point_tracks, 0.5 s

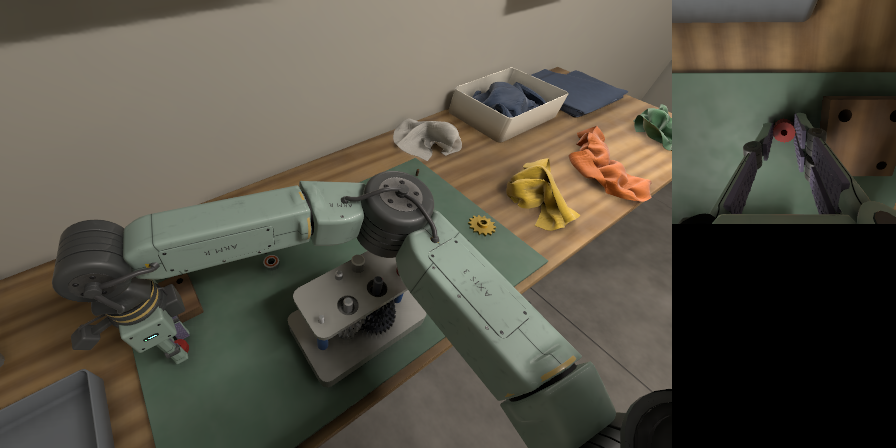R -268 202 549, -1 66 75, -54 -64 55, 26. Base. Camera 1421, 1 -66 -75
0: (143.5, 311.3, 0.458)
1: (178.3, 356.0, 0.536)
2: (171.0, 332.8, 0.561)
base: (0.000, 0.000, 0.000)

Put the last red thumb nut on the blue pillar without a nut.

0: (148.9, 300.5, 0.434)
1: (184.8, 345.6, 0.515)
2: (176.4, 328.2, 0.533)
